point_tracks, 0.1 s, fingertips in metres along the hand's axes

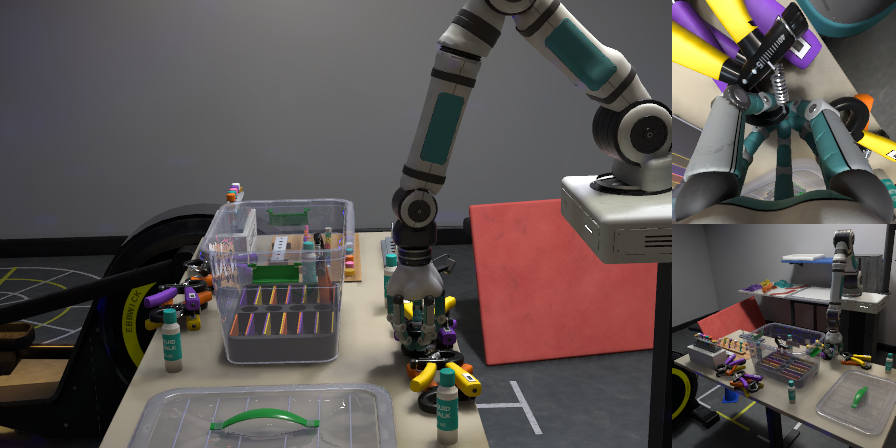R 145 211 1799, 3 97 26, -15 26 -95, 19, tips 0 -28 147, 13 -4 147, 8 11 147, -7 10 147, -12 -3 147. Base. Camera 718, -3 -97 -26
0: (414.0, 276.3, 1.768)
1: (415.3, 335.1, 1.818)
2: (413.7, 343.1, 1.780)
3 thumb: (0.000, -0.028, 0.147)
4 index: (0.013, -0.004, 0.147)
5 middle: (0.008, 0.011, 0.147)
6 ring: (-0.007, 0.010, 0.147)
7 little: (-0.012, -0.003, 0.147)
base: (0.000, 0.000, 0.000)

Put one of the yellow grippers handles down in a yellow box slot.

0: (414.1, 276.2, 1.769)
1: (415.1, 336.8, 1.810)
2: (414.2, 341.4, 1.789)
4 index: (0.009, -0.003, 0.147)
5 middle: (0.004, 0.006, 0.147)
6 ring: (-0.003, 0.004, 0.147)
7 little: (-0.006, -0.002, 0.147)
